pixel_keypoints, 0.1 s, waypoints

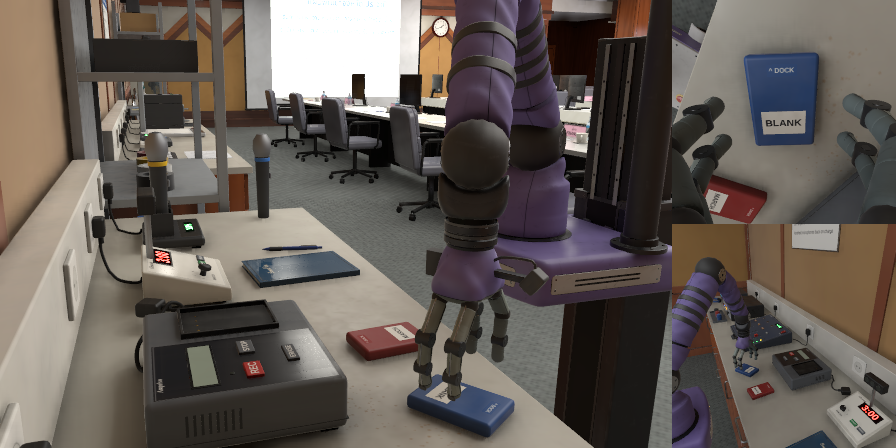R 152 167 728, 0 97 24, -63 19 -76, 97, tips 18 -57 147, 18 56 147, -18 56 147, -18 -57 147. Camera 399, 0 -97 -24

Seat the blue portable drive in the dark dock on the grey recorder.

R632574498647692495603743500t500500500i500501500m500501500r500500500
